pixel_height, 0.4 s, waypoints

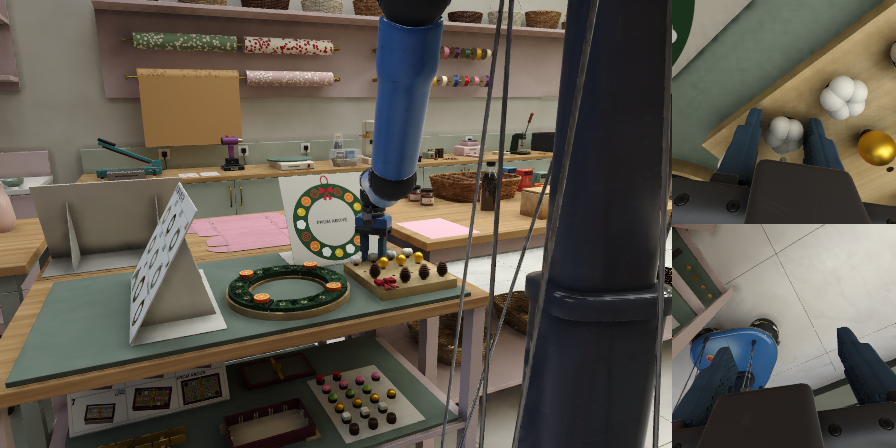R 710 255 1303, 0 100 0, 100 0 9, 94. L 102 412 1272, 0 100 0, 90 -1 -43, 41. Base. Camera 466, 0 24 97, 100 1 0

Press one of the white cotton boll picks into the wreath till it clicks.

R585198211 L372256054501501500460 B500500500
